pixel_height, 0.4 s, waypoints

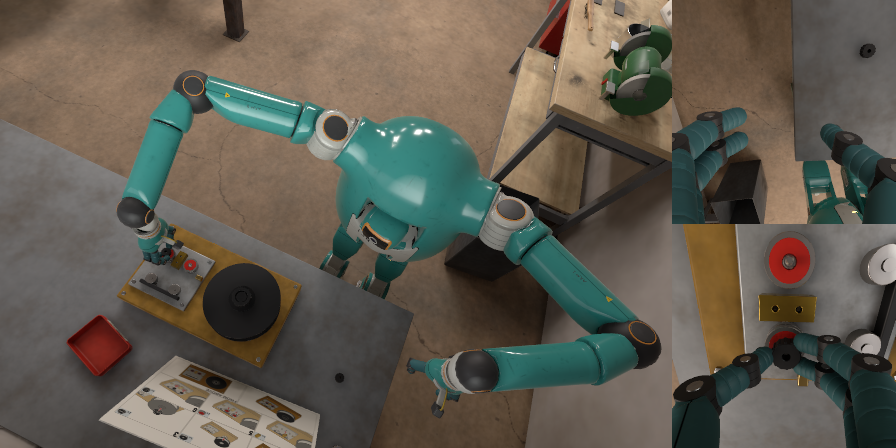R -331 1003 373, 1 100 0, -33 0 -95, 15, tips 0 -17 145, 12 16 146, -12 15 146. L 343 888 45, -1 100 -1, -87 0 49, 62, tips 0 40 146, 12 -39 146, -12 -39 147. Base. Camera 1103, 13 89 43, 99 -14 0

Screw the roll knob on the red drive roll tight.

R165250101501602500485t500523489i500482492m500482493 L426378216500500500501t500500500i500500500m500499500 B500500500
